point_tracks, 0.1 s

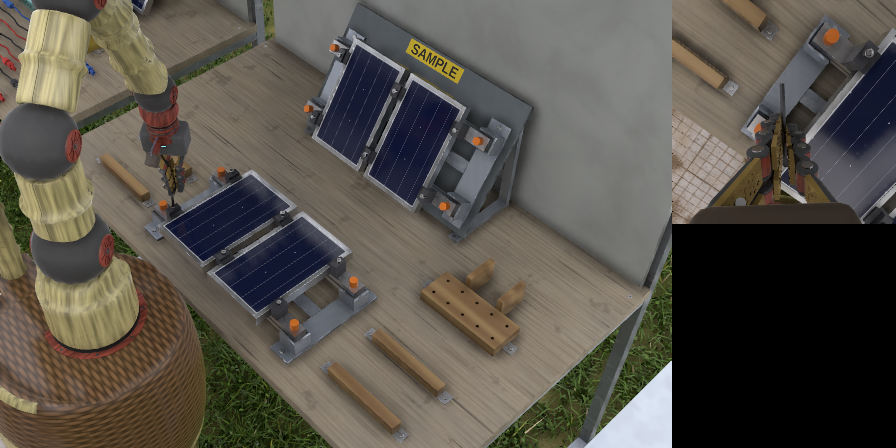R -345 -87 1932, 1 60 80, 99 11 -9, 3. Base. Camera 1475, 0 -69 -73
0: (166.8, 145.5, 1.837)
1: (170.2, 182.3, 1.933)
2: (180.7, 183.4, 1.931)
base: (0.000, 0.000, 0.000)

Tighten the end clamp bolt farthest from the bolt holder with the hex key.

0: (170.2, 147.5, 1.833)
1: (177.8, 183.7, 1.931)
2: (185.1, 187.1, 1.924)
